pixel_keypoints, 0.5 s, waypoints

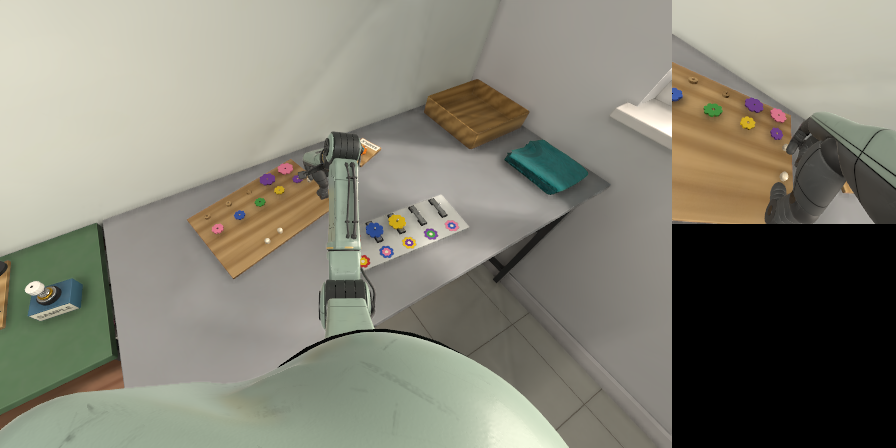R -62 -115 922, -4 61 79, -42 -73 54, 32, tips 21 21 132, 21 92 133, 8 53 89, -13 49 80. Base. Head 24 54. Camera 740, 0 -59 -81

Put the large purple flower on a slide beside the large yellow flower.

R424384567432435565432421560t500500500i500499500m500501499r500500500 B500500500
